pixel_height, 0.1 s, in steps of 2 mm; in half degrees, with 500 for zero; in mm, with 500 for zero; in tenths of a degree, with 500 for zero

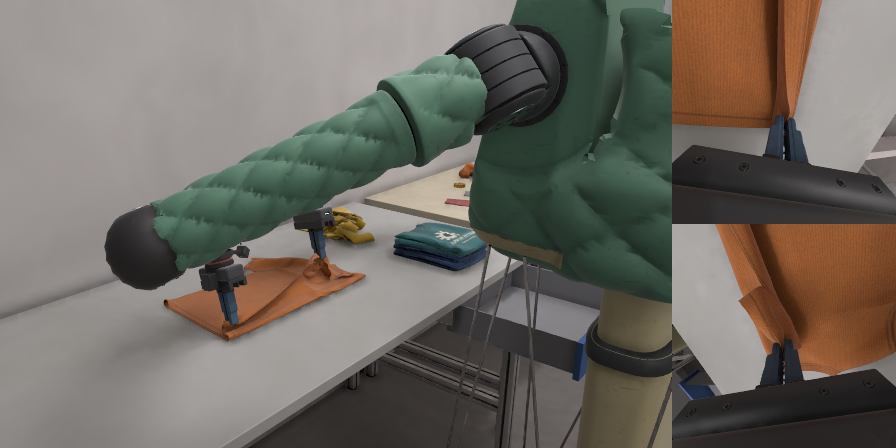R -40 590 1571, 19 96 -19, -70 27 67, 4. L -229 633 1276, 20 96 -18, 70 -27 -66, 4. Base. Camera 1473, 0 31 95, 100 0 0

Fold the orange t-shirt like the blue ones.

R320257436499500498499 L230318420500500500499 B500500500
